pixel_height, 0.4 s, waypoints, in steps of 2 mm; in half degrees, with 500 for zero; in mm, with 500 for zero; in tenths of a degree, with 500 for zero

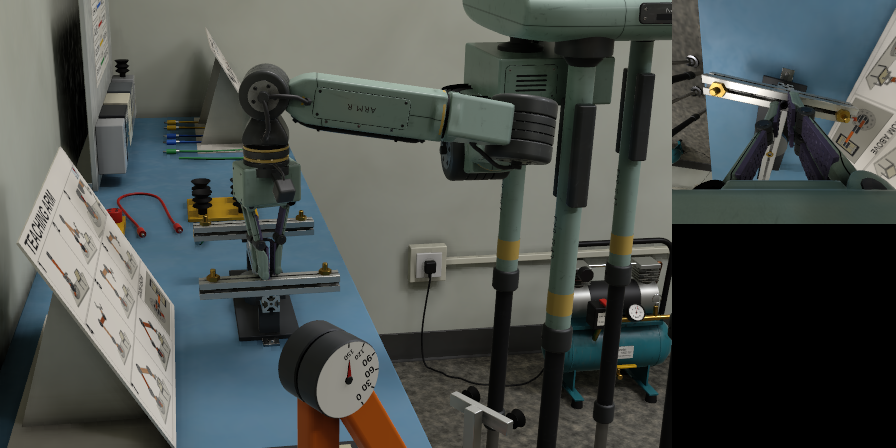R -94 488 1291, 0 100 0, -92 0 -38, 9. Base. Camera 1452, 0 32 95, 100 -1 0

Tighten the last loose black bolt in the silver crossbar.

R271262482500611500492 B500500500
